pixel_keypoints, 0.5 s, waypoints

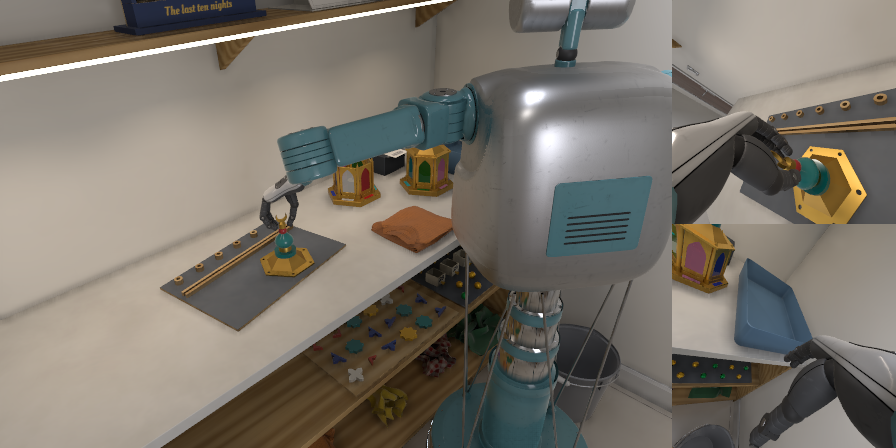R 694 -183 1432, 6 87 50, -8 -49 87, 96, tips 15 -12 123, 21 106 124, 4 106 125. L -139 -4 1237, 6 86 50, 99 -11 7, 23, tips 15 -28 124, 21 -66 125, 4 -66 125. Base. Camera 733, -6 -87 -50

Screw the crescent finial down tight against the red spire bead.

R737351500739419500720398500 L440434500450492509441501491t501500500i500501500m500501500 B500500500
